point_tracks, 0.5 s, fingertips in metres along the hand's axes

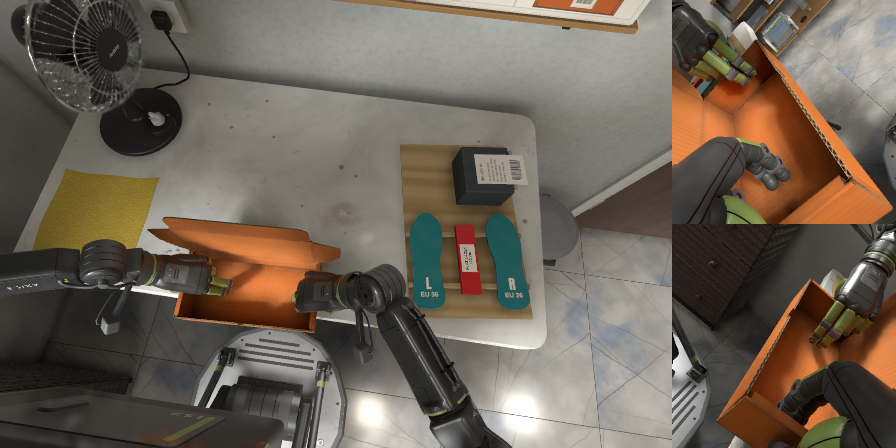R -42 173 757, -4 34 94, -100 -9 0, 4, tips 15 41 122, 23 60 124, 6 60 124, -10 43 55, -22 42 50. L -285 135 792, 3 23 97, -99 -10 5, 72, tips 14 -2 125, 23 -89 125, 7 -89 125, -10 -41 63, -22 -39 57. Base. Camera 809, 1 -35 -94
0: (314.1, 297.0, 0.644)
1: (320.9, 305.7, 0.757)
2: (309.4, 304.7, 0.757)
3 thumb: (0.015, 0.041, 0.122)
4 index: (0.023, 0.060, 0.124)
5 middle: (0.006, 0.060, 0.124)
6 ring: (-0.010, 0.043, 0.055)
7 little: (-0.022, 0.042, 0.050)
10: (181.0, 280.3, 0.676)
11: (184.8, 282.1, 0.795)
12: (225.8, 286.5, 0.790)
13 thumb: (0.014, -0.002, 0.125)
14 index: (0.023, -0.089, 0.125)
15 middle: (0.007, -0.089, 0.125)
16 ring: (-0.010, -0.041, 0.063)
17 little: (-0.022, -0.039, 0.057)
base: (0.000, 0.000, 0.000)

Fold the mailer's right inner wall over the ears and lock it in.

0: (309.7, 297.8, 0.658)
1: (317.6, 306.7, 0.771)
2: (308.0, 305.9, 0.771)
3 thumb: (0.017, 0.054, 0.118)
4 index: (0.022, 0.057, 0.123)
5 middle: (0.006, 0.058, 0.122)
6 ring: (-0.010, 0.043, 0.056)
7 little: (-0.021, 0.042, 0.051)
10: (184.0, 282.1, 0.684)
11: (185.4, 283.3, 0.802)
12: (225.5, 287.9, 0.801)
13 thumb: (0.015, -0.004, 0.125)
14 index: (0.024, -0.089, 0.126)
17 little: (-0.021, -0.039, 0.057)
base: (0.000, 0.000, 0.001)
